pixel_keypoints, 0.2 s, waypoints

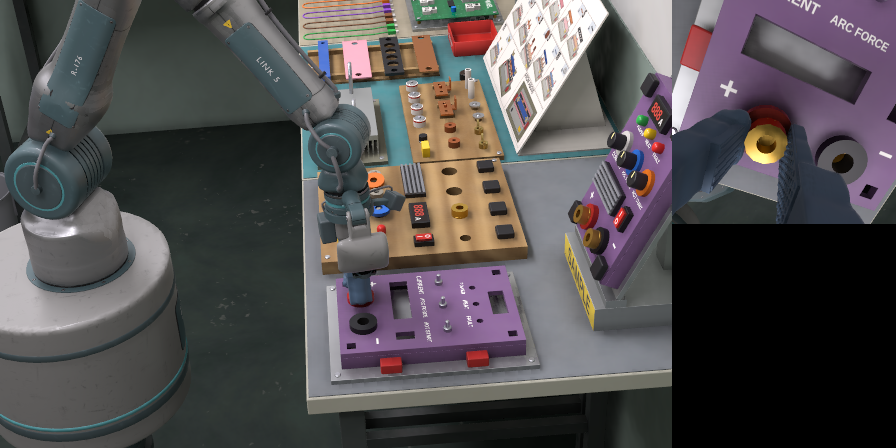R 35 101 1631, 12 87 47, 16 45 -88, 25. Base. Camera 1827, -7 -84 -54

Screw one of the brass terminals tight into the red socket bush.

R514492501520586504526616497 B501501500
